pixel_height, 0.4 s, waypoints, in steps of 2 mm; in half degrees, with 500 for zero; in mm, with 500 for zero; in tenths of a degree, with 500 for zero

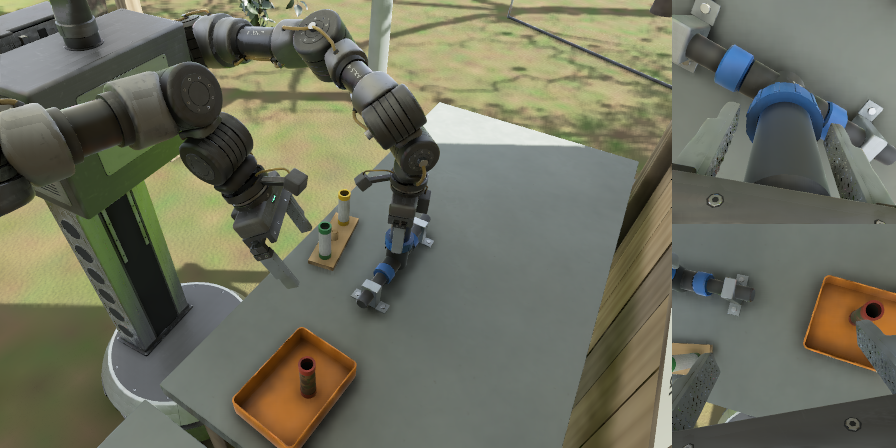R -54 523 490, 47 88 -6, -12 0 -99, 110. L 140 647 658, 0 100 0, 26 0 97, 69. Base. Camera 1602, 1 69 73, 100 -1 0

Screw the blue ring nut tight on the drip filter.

R296250540 L399233477499475500480 B500500500
